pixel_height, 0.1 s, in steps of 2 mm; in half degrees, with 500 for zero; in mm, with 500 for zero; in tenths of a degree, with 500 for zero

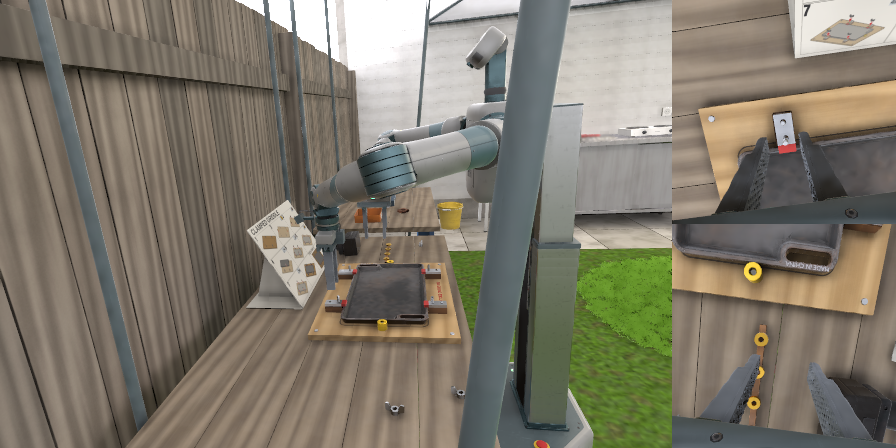R 120 487 1543, -2 100 -6, -98 0 19, 60. L -48 482 1101, 0 100 0, 17 0 99, 38. Base. Camera 1372, -2 27 96, 100 8 0

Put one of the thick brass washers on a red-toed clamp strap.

R383230439505501499500 L332281445500500500500 B500500500
